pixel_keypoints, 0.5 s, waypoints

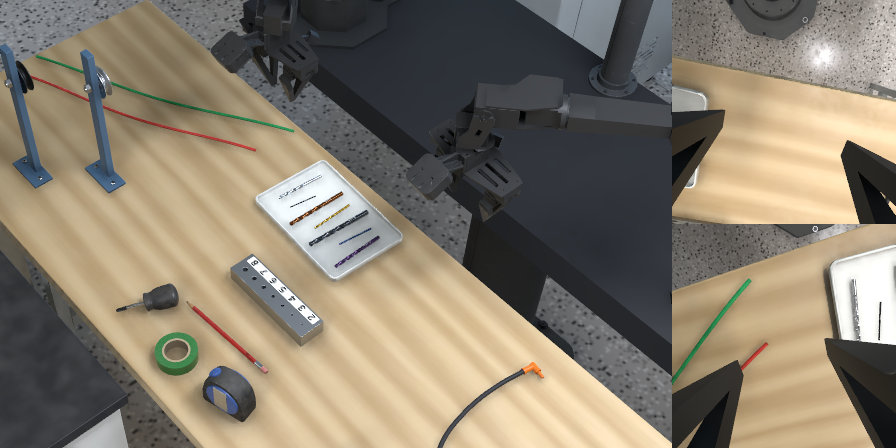R -87 -216 1783, -1 66 75, 63 59 -50, 47. L 193 -33 1623, -1 60 80, 61 63 -47, 66. Camera 1383, 3 -64 -77

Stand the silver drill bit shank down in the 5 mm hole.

R489315525473388518489412524 L564488504547568519526488505
